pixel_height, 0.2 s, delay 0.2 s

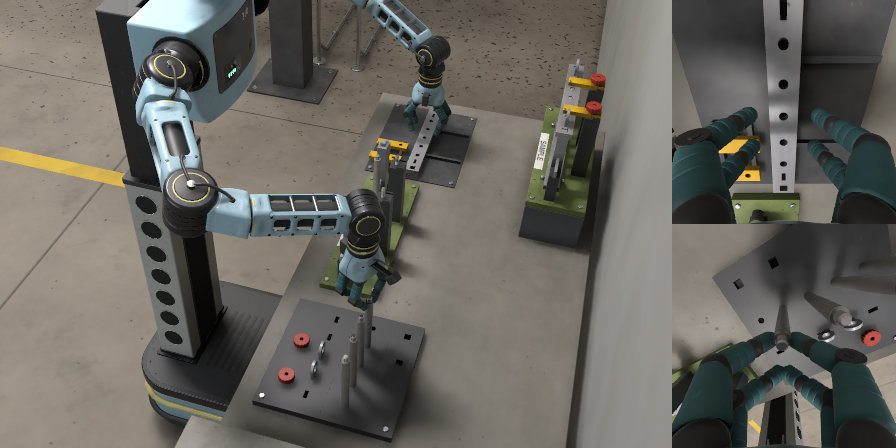R 51 1182 1066, 0 100 0, -70 0 -71, 8, tips 19 -13 130, 19 11 130, -19 4 128, -19 -6 128. L 242 1268 1756, 0 100 0, 95 0 -32, 50, tips 18 33 131, 19 -33 131, -19 -33 131, -19 33 131. Base. Camera 1319, 0 68 73, 100 0 0

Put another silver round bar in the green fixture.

R360287161500500500492t500521490i500469481m500475483r500525483 L425124051500500500501t500500500i500500500m500499500r500501500 B500500500
